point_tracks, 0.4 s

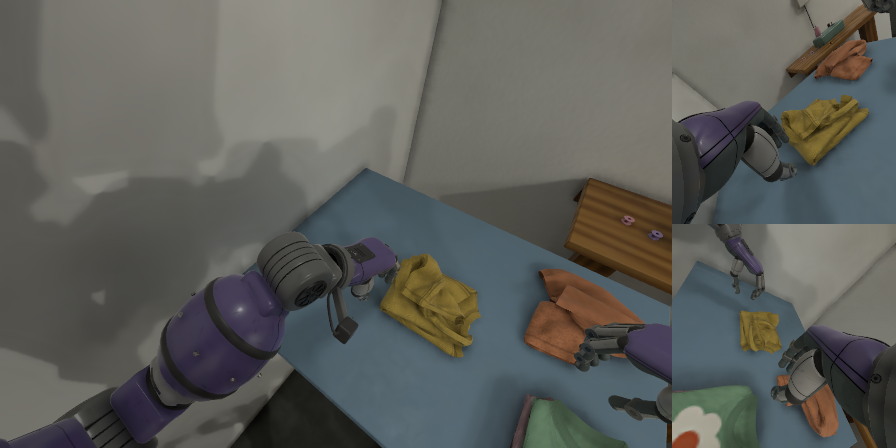R 331 194 366, -3 60 80, -34 -75 56, 31, tips 15 24 124, 21 70 125, 4 70 125, -12 70 121. L 71 108 523, 15 56 82, -75 60 -27, 35, tips 15 -22 125, 21 -72 126, 4 -72 126, -12 -73 122. Base. Head 8 48. Camera 544, 0 -67 -74
0: (701.8, 356.5, 0.271)
1: (621.5, 403.0, 0.352)
2: (586.5, 359.6, 0.381)
3: (0.015, 0.024, 0.124)
4: (0.021, 0.070, 0.125)
5: (0.004, 0.070, 0.125)
6: (-0.012, 0.070, 0.121)
10: (371.5, 252.0, 0.424)
11: (363.8, 294.8, 0.515)
12: (386.2, 274.3, 0.530)
13: (0.015, -0.022, 0.125)
14: (0.021, -0.072, 0.126)
15: (0.004, -0.072, 0.126)
16: (-0.012, -0.073, 0.122)
base: (0.000, 0.000, 0.000)
head: (0.139, 0.836)

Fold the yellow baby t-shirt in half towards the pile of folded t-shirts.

0: (701.8, 356.5, 0.271)
1: (621.4, 402.9, 0.352)
2: (586.5, 359.5, 0.381)
3: (0.015, 0.023, 0.125)
4: (0.021, 0.069, 0.125)
5: (0.004, 0.071, 0.125)
6: (-0.012, 0.070, 0.122)
10: (398.5, 250.8, 0.433)
11: (384.8, 293.7, 0.523)
12: (409.8, 277.4, 0.534)
14: (0.021, -0.072, 0.125)
